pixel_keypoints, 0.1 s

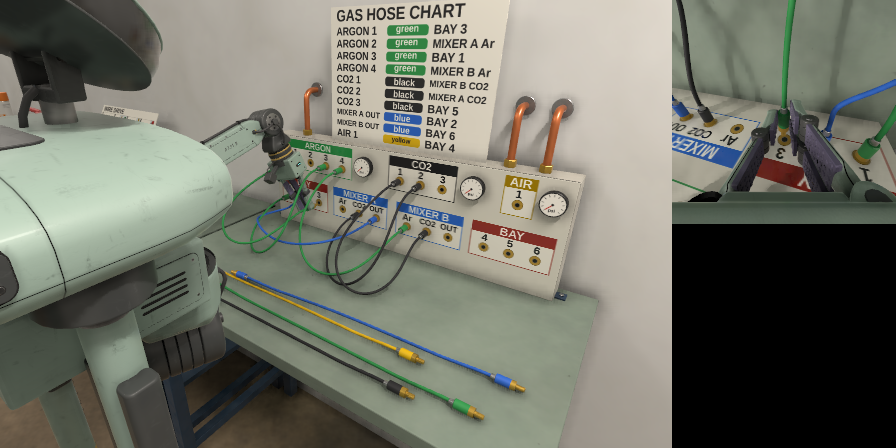R -85 -58 1156, 38 80 46, -77 1 64, 14. Base. Camera 519, -1 -91 -41

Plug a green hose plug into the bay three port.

R451412500472467504467468496
